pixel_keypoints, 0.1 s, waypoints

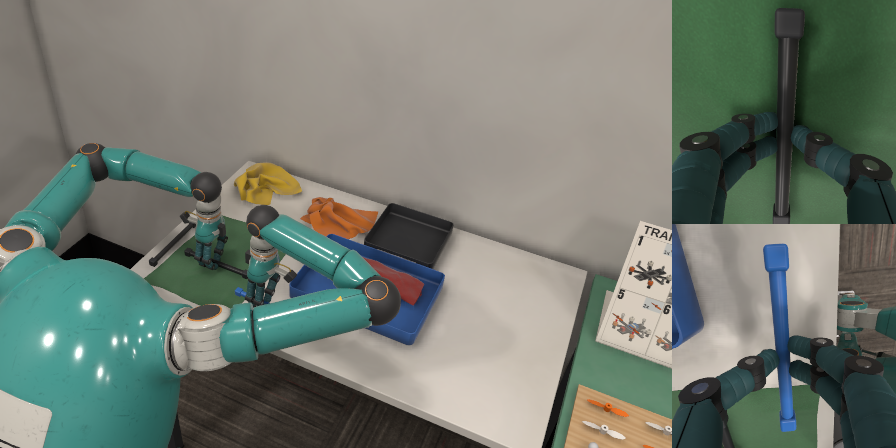R -166 178 1500, -6 78 62, -47 53 -71, 6, tips 0 -12 145, 12 11 147, -12 11 146. L -316 93 1665, -5 77 64, 45 -56 70, 9, tips 0 14 145, 12 -12 146, -12 -12 146. Base. Camera 1163, 5 -77 -64

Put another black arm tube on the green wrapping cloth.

R428556500430609498426617502t500514493i500488495m500489496 L374498499383543502373559496t500508501i500492501m500491501 B500500500
